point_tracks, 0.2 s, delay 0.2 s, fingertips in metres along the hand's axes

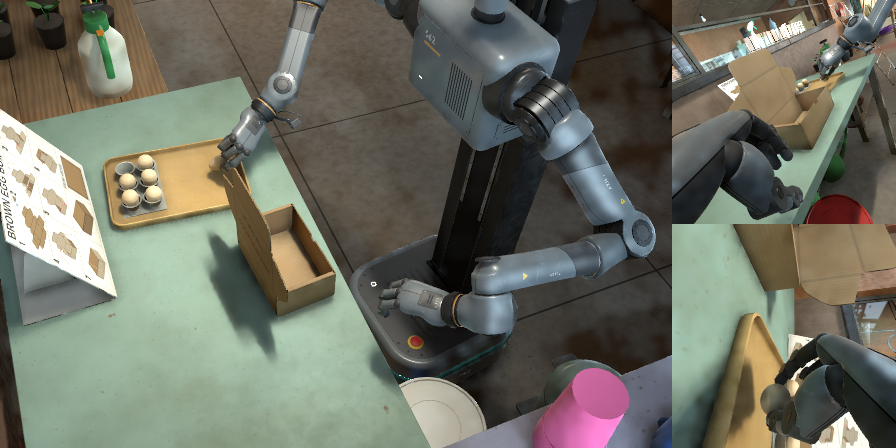R -271 -159 1741, -74 47 48, -10 63 -77, 16, tips 16 24 123, 25 69 125, 6 44 67, -13 40 59. L 132 162 1427, -28 36 89, 88 47 9, 31, tips 17 -23 124, 26 -71 125, 6 -70 124, -15 -71 121. Base. Camera 2080, 4 -64 -76
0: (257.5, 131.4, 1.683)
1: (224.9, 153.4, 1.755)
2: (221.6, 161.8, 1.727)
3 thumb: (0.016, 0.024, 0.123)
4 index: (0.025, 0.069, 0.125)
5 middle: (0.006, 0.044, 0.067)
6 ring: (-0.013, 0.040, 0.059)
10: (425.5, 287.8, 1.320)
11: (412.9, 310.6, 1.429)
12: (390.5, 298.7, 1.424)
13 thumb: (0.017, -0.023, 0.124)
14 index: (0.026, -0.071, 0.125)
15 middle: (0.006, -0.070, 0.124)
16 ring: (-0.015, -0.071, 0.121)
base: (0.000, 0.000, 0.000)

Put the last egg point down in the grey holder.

0: (242.9, 120.8, 1.648)
1: (216.3, 147.5, 1.727)
2: (212.1, 151.2, 1.710)
3 thumb: (0.018, 0.033, 0.122)
4 index: (0.025, 0.059, 0.123)
5 middle: (0.006, 0.045, 0.064)
6 ring: (-0.013, 0.042, 0.056)
10: (425.6, 288.2, 1.320)
11: (412.9, 310.9, 1.429)
12: (390.7, 299.0, 1.424)
13 thumb: (0.017, -0.024, 0.123)
